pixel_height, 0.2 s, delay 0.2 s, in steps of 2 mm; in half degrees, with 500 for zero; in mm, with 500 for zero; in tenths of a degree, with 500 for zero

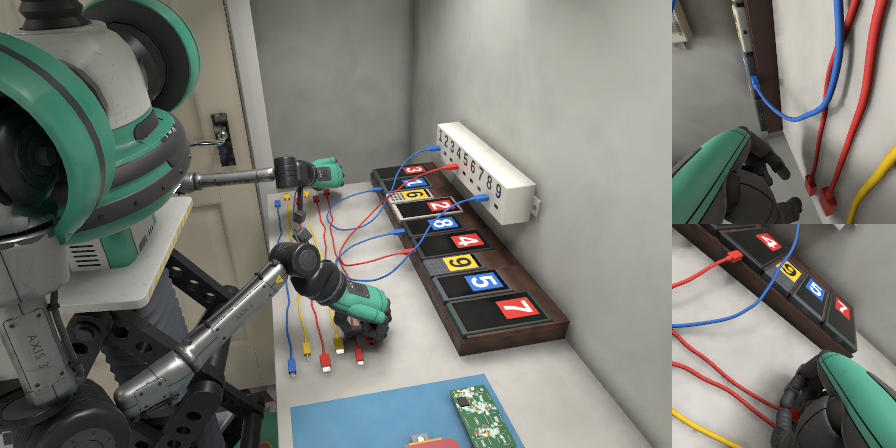R 17 572 553, 0 100 0, 99 0 17, 0, tips 17 37 106, 19 52 108, 7 44 69, -10 41 62, -22 40 55. L -57 534 1074, -12 54 84, -99 0 -14, 11, tips 15 -28 124, 15 -65 125, 6 -44 75, -10 -40 66, -21 -39 60. Base. Camera 1418, -3 52 85, 100 6 0

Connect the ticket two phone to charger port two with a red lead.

R365335422500500500500t501504498i500497499m500500500r500500500l500500500 L326191429500500500501t500500500i500500500m500500499r500500500l500500500 B500500500
